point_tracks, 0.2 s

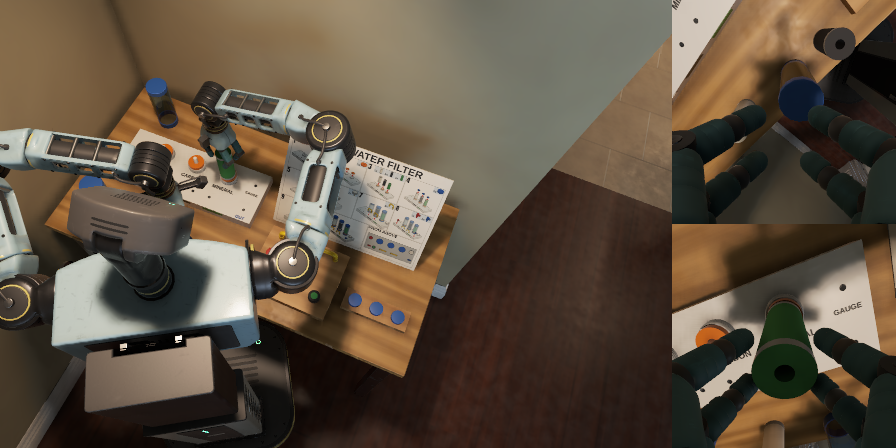R -297 -183 1338, -7 41 91, 76 61 -21, 39, tips 19 -28 131, 19 28 131, -19 26 131, -19 -26 131. L -362 -17 1140, -9 41 91, 35 86 -36, 27, tips 19 23 129, 19 -20 129, -19 -20 129, -19 20 129. Base. Camera 1322, 8 -41 -91
0: (215.6, 126.8, 1.229)
1: (214.0, 146.9, 1.345)
2: (230.0, 160.0, 1.332)
3: (0.019, -0.028, 0.131)
4: (0.019, 0.028, 0.131)
5: (-0.019, 0.026, 0.131)
6: (-0.019, -0.026, 0.131)
10: (161.5, 190.0, 1.032)
11: (175.9, 224.4, 1.132)
12: (170.9, 206.4, 1.149)
13: (0.019, 0.023, 0.129)
14: (0.019, -0.020, 0.129)
15: (-0.019, -0.020, 0.129)
16: (-0.019, 0.020, 0.129)
base: (0.000, 0.000, 0.000)

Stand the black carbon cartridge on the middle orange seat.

0: (216.5, 116.8, 1.187)
1: (215.3, 138.1, 1.303)
2: (231.4, 151.6, 1.290)
3: (0.018, -0.027, 0.131)
4: (0.019, 0.027, 0.131)
5: (-0.019, 0.028, 0.131)
6: (-0.019, -0.027, 0.131)
10: (190.2, 212.4, 1.060)
11: (201.6, 247.9, 1.156)
12: (197.9, 222.8, 1.181)
13: (0.019, 0.030, 0.131)
14: (0.019, -0.030, 0.131)
15: (-0.019, -0.030, 0.131)
16: (-0.019, 0.030, 0.131)
